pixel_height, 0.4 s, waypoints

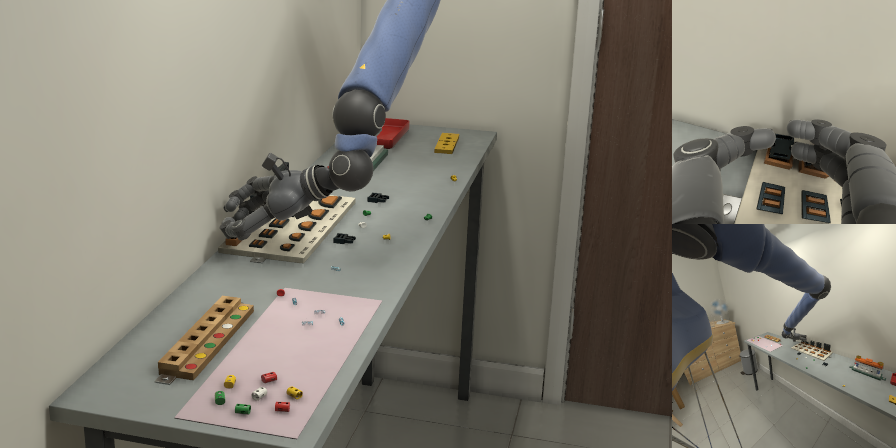R -190 665 1802, -84 46 29, 20 -24 95, 16, tips 0 -22 160, 15 13 158, -15 20 161. Base. Camera 722, 0 35 94, 100 -1 0

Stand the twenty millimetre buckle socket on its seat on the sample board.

R235221052497498532485t500506497i500500500m500490495 B500500500
